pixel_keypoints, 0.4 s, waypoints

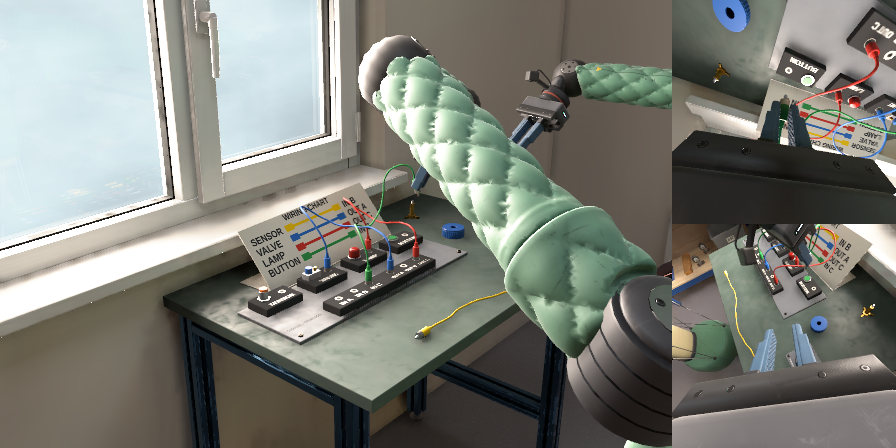R 417 -185 1680, -65 75 -14, -51 -30 80, 24. L 190 -94 1659, -33 73 59, -56 35 -75, 12. Camera 666, -2 -93 -35

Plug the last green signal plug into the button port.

R711323500686382500672376500 L602415517570467523574463517
